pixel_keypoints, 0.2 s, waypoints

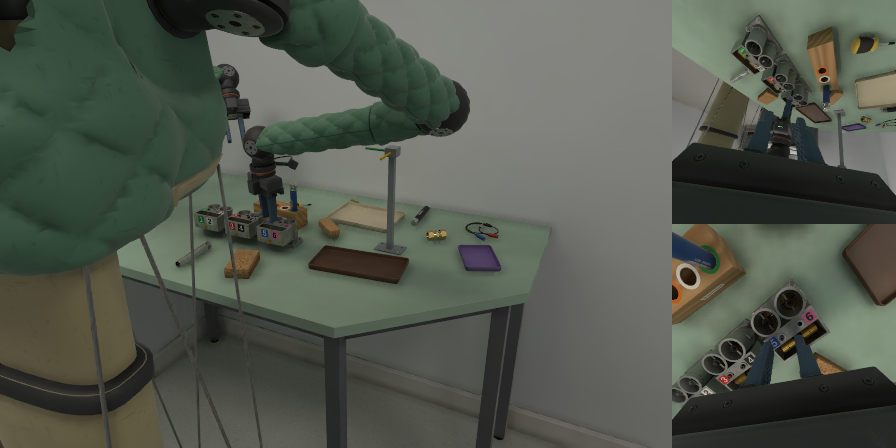R -183 -24 1471, 7 90 44, 60 31 -74, 30. L -301 -260 1610, 22 94 -27, 95 -14 28, 30. Base. Camera 658, -1 -92 -40

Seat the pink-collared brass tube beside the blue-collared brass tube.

R433413482434472483443479482 L405325508421374511405376509
